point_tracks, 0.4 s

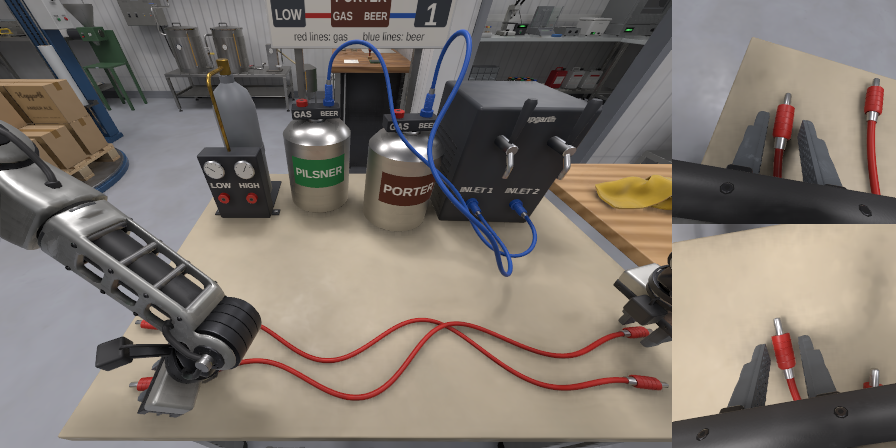R 537 187 431, 34 68 65, 10 66 -75, 29. L -275 239 372, -72 55 43, -6 -67 74, 30. Base. Head 1 42. Camera 448, 0 -75 -67
0: (678.0, 295.3, 0.353)
1: (625.3, 315.5, 0.449)
2: (653.8, 342.8, 0.412)
10: (191.1, 354.8, 0.320)
11: (162.4, 361.7, 0.391)
12: (146.4, 398.8, 0.354)
base: (0.000, 0.000, 0.000)
head: (0.011, 0.729)

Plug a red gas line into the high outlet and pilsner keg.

0: (675.0, 297.4, 0.357)
1: (623.3, 316.9, 0.453)
2: (651.4, 344.1, 0.416)
10: (190.1, 356.4, 0.323)
11: (162.1, 362.8, 0.394)
12: (146.1, 399.7, 0.357)
head: (0.009, 0.728)
